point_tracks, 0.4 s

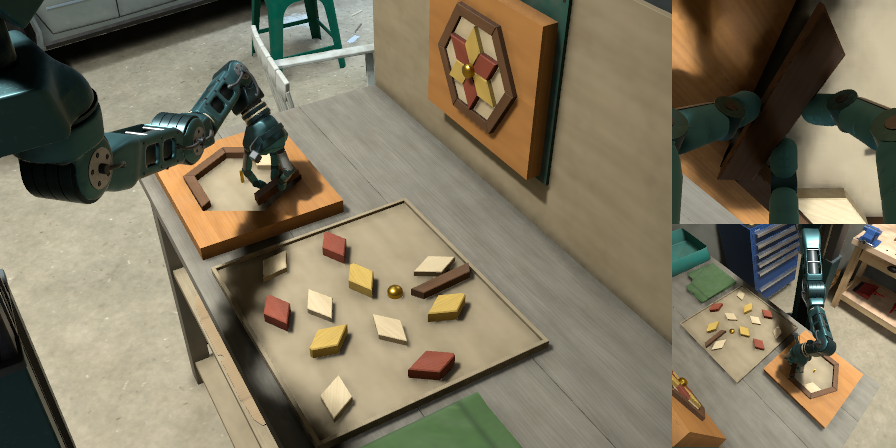R -141 -96 1801, 9 80 60, -79 -31 54, 28, tips 0 -25 153, 19 11 152, -18 10 152. Base. Camera 1098, -6 -78 -62
0: (263.5, 133.0, 1.730)
1: (279.5, 182.8, 1.788)
2: (263.3, 176.7, 1.814)
3: (0.000, -0.025, 0.153)
4: (0.019, 0.011, 0.152)
5: (-0.018, 0.010, 0.152)
base: (0.000, 0.000, 0.000)

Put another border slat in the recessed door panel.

0: (264.4, 137.3, 1.740)
1: (277.8, 185.7, 1.802)
2: (266.6, 181.5, 1.820)
3: (0.000, -0.016, 0.149)
4: (0.019, 0.006, 0.151)
5: (-0.017, 0.005, 0.150)
